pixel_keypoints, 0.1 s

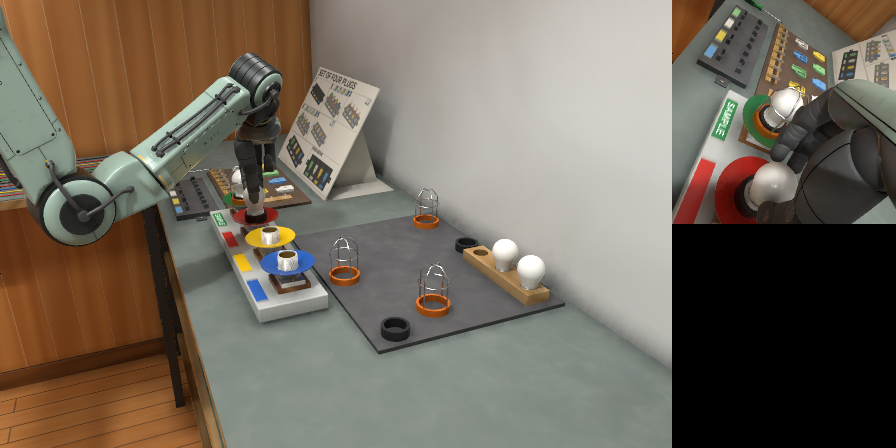R -163 -69 1140, 3 92 40, -15 -39 91, 39, tips 19 27 148, 31 85 150, 8 85 150, -13 48 80. Base. Camera 512, -3 -92 -39

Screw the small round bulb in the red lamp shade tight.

R412358500417452507417441493t501509499i499496500m500496499r500500496 B500500500
